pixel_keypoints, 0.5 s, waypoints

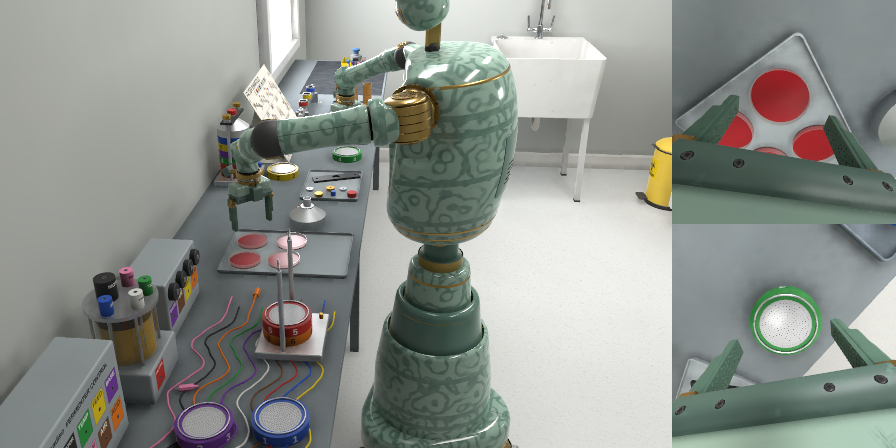R 35 -331 2506, -1 89 45, 79 -27 56, 105. L -237 -8 1913, 1 90 43, 79 -27 55, 101. Base. Camera 920, -1 -89 -45

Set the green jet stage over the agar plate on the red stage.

R511340506497391507523381506 L413459508 B500500500
